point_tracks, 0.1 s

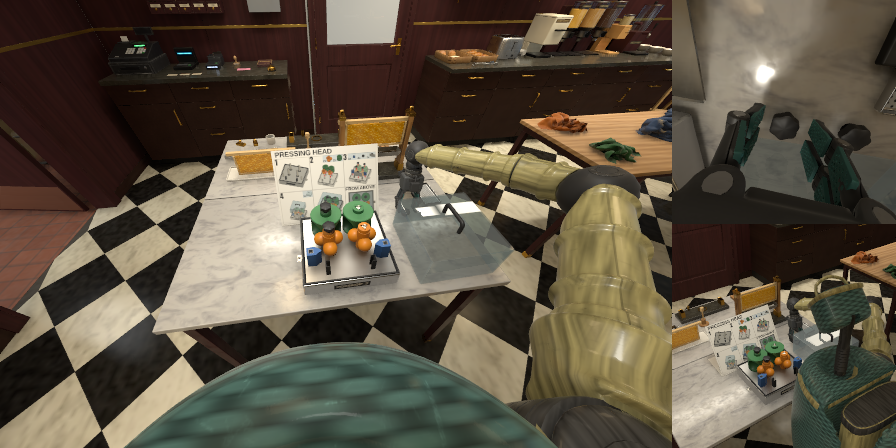R 304 -75 967, 0 82 57, 100 -2 2, 59. Base. Camera 698, 0 -68 -73
0: (410.6, 179.7, 0.899)
1: (396.3, 205.8, 0.966)
2: (414.4, 205.4, 0.968)
base: (0.000, 0.000, 0.000)

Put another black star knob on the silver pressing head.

0: (409.4, 182.4, 0.911)
1: (395.6, 208.4, 0.975)
2: (413.5, 208.1, 0.977)
